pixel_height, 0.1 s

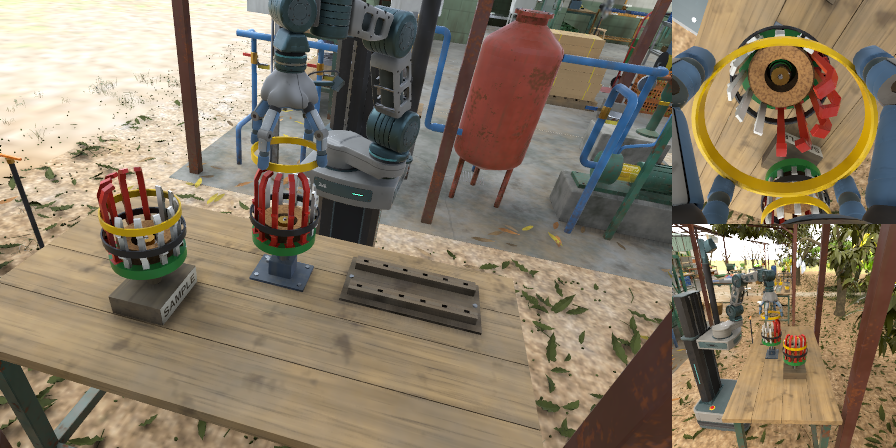R -63 364 806, 1 100 -2, -49 -1 -87, 146, tips 0 -82 158, 83 0 159, 0 83 159, -83 0 159. Base. Camera 714, 6 56 83, 99 -10 0

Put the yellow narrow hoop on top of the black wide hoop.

R286150341501500500485t500508502i485500503m500485503r515500503 B500500500
